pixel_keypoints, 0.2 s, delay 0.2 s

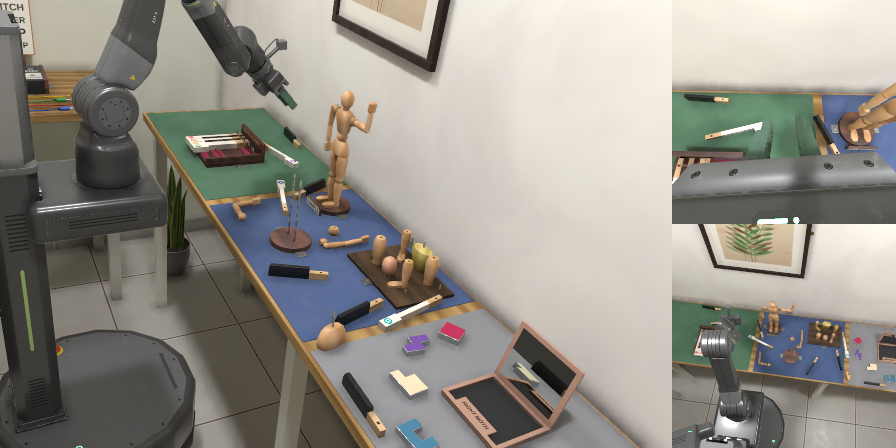R -133 -343 1761, 51 54 67, 54 40 -74, 28. Base. Camera 799, 13 -87 -48

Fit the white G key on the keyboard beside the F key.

R463253469479294474489302475 B500500500
